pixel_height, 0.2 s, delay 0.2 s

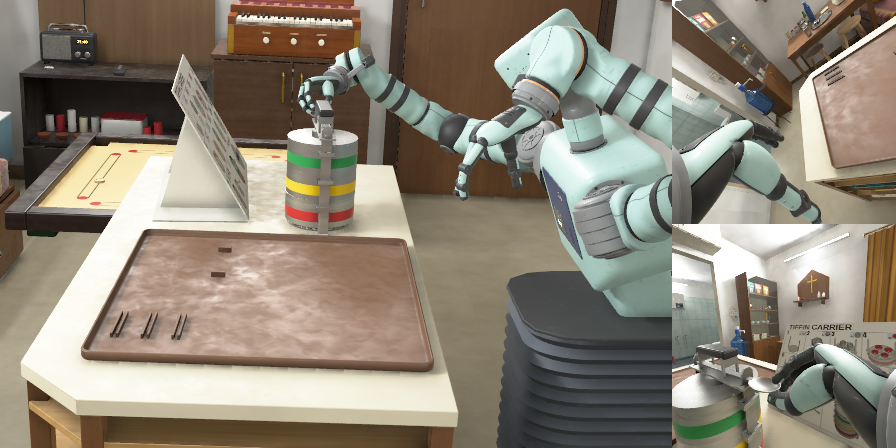R -19 440 2009, 5 57 -82, -92 -28 -26, 8, tips 13 29 104, 20 50 105, 5 50 105. L 227 372 1266, 0 100 0, 86 0 52, 81, tips 13 10 103, 18 -89 104, 3 -90 105. Base. Camera 640, 2 33 95, 100 -5 0

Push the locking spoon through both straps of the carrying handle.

R316108200500500500499t500501500i500500501m500500500 L488185268 B500500500
